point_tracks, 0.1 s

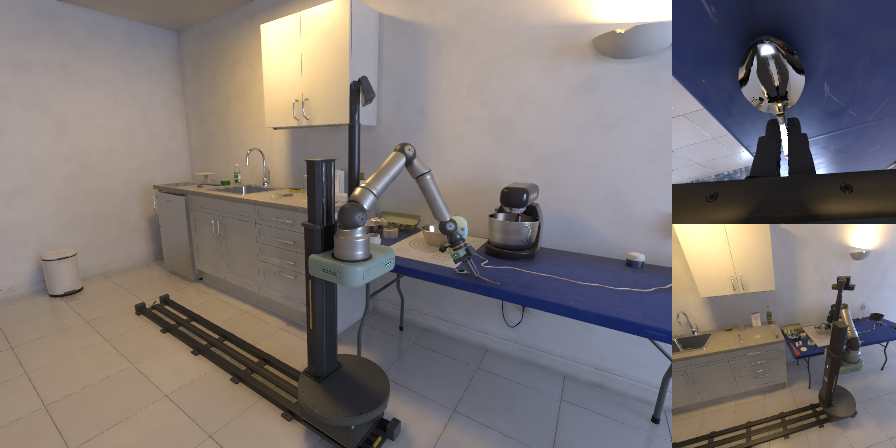R 582 207 1389, 47 88 -10, 70 -30 64, 6. Base. Camera 1284, 0 -97 -23
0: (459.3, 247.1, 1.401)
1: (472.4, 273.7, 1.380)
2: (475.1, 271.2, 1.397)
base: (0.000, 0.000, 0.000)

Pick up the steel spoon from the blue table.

0: (459.3, 247.1, 1.400)
1: (471.2, 274.8, 1.373)
2: (476.3, 270.1, 1.404)
